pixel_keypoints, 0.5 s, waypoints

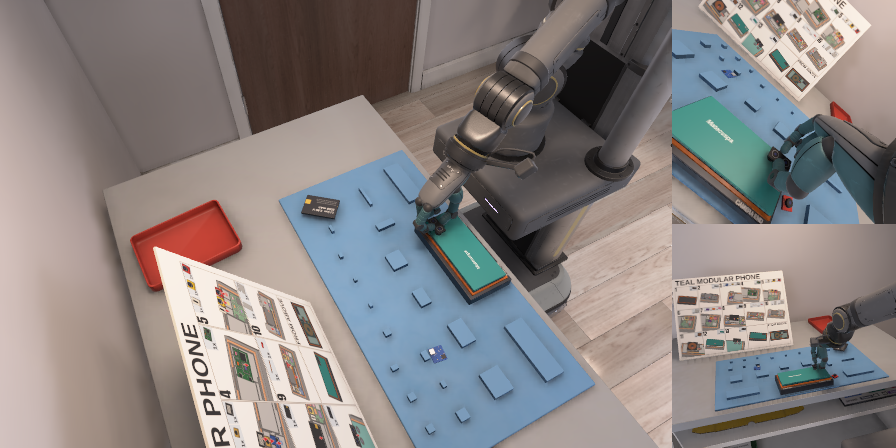R 160 4 763, 10 67 74, -89 39 -24, 4, tips 15 27 91, 16 50 92, 5 37 53. Base. Camera 1490, -4 -58 -81

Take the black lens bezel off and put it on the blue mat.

R605403472605486475595493477t501510495i502490495m500500500 B500500500
